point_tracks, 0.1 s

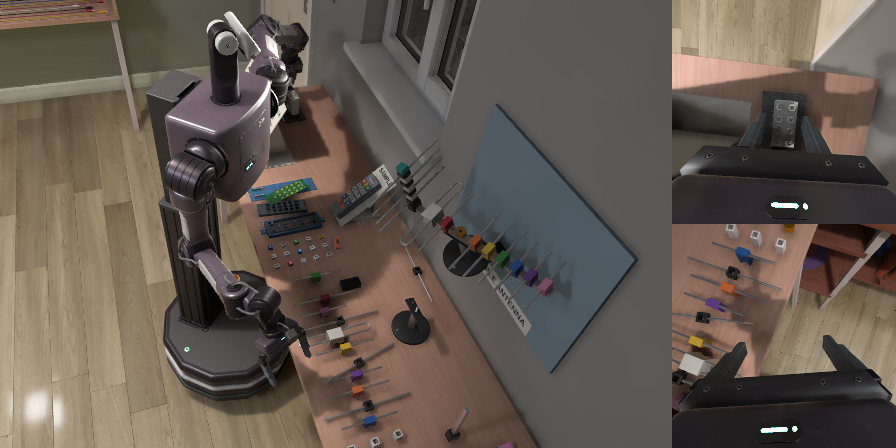R -120 375 1474, 27 86 43, -70 48 -53, 110. L -213 -602 2383, -19 45 87, 92 -22 31, 50. Base. Camera 1448, 9 -68 -73
0: (275.0, 330.1, 1.423)
1: (307.3, 350.9, 1.509)
2: (270.6, 381.4, 1.440)
10: (288.0, 61.2, 2.279)
11: (292.6, 80.0, 2.394)
12: (276.8, 82.3, 2.372)
base: (0.000, 0.000, 0.000)

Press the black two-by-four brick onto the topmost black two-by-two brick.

0: (275.0, 330.1, 1.423)
1: (307.3, 350.9, 1.509)
2: (270.5, 381.4, 1.440)
10: (288.1, 57.9, 2.267)
11: (296.2, 76.4, 2.388)
12: (273.2, 79.7, 2.356)
